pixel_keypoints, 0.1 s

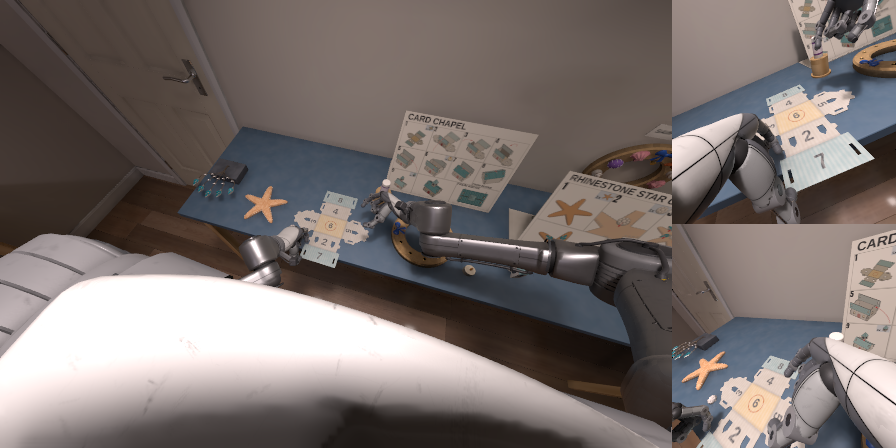R 94 -33 739, -72 39 57, 4 -80 60, 42, tips 12 10 130, 17 91 132, 7 47 80, -11 43 71. L -114 90 795, 23 53 82, -24 85 -47, 34, tips 14 -16 125, 16 -85 125, 6 -47 80, -11 -44 71. Base. Head 18 61. Camera 763, 0 -48 -88

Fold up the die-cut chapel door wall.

R559459500t500500500i500500500m500500500r500500500 L454512517464549511469525517t500500500i500500500m500500500r500500500 B500500500 E499500
